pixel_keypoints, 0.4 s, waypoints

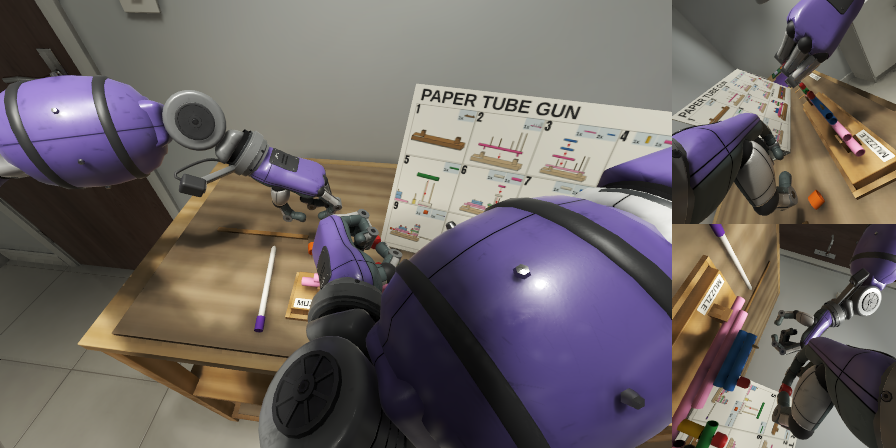R 58 18 342, 67 -26 69, -69 -54 48, 2, tips 18 34 106, 19 57 107, 6 45 65, -10 42 57. L -39 -8 457, 18 62 77, -98 9 16, 10, tips 17 -29 106, 17 -65 108, 6 -44 74, -10 -40 66. Base. Head 28 46. Camera 432, 0 -69 -72

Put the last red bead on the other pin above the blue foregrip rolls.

R466632594521539575511532560t501504498i501496498m500500500r500500500 L455413509467495507485492506t500500500i500501500m499500500r500500500 E499500
